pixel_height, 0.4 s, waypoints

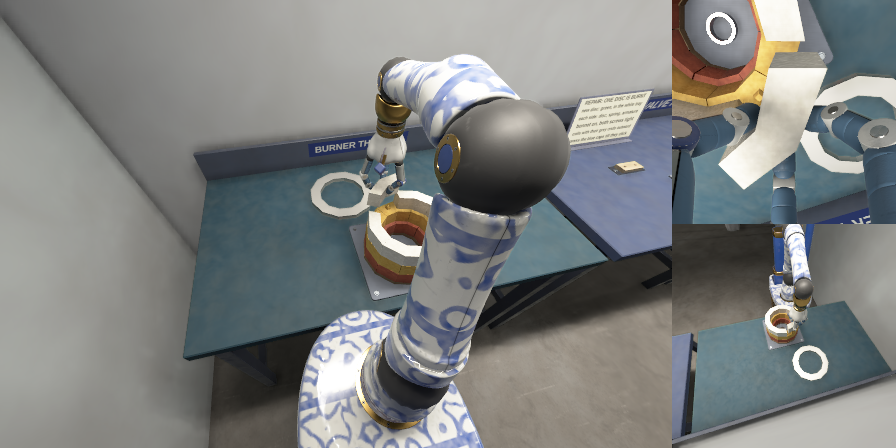R 118 451 494, 2 100 -2, -68 3 74, 30, tips 0 -26 146, 19 11 146, -18 11 146. Base. Camera 654, 0 78 62, 100 0 0

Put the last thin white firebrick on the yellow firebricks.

R380188187500501498485t500515494i489488493m510487493 B500500500
